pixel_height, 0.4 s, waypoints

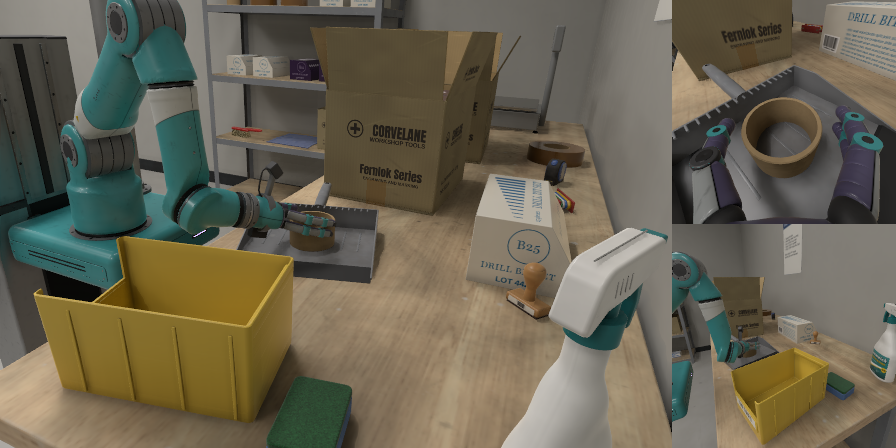R -40 327 798, 76 30 58, 61 0 -79, 102, tips 0 -58 122, 10 58 123, -10 58 123. Camera 384, 1 39 92, 100 -3 0

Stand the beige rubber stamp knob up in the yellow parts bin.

R313199095500500500501t500500500i500499500
